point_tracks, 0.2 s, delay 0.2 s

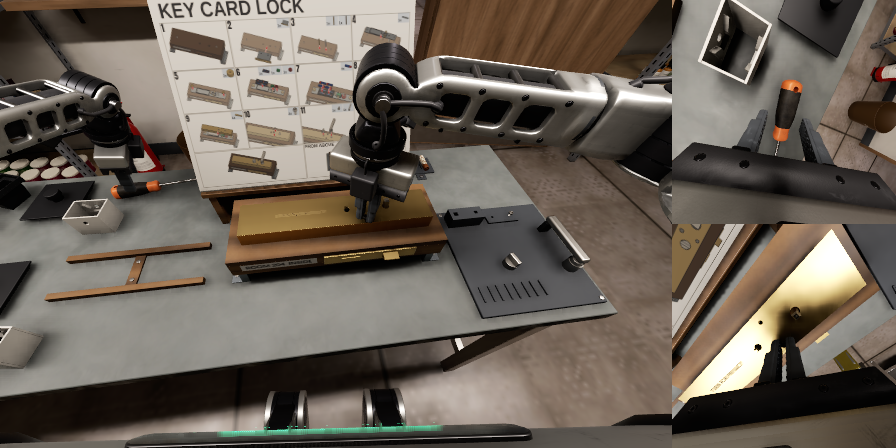R 51 -19 441, 0 60 80, 91 33 -25, 7. L -472 -106 603, -32 51 80, -31 -85 43, 46. Base. Head -1 53. Camera 468, 0 -60 -80
0: (373.8, 153.1, 0.345)
1: (357.7, 208.8, 0.444)
2: (373.0, 214.1, 0.437)
10: (109.7, 135.8, 0.507)
11: (129.3, 165.7, 0.617)
12: (128.5, 188.0, 0.589)
base: (0.000, 0.000, 0.000)
head: (-0.022, 0.922)

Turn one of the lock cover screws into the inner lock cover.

0: (373.5, 153.1, 0.345)
1: (363.6, 206.9, 0.446)
2: (367.1, 216.0, 0.435)
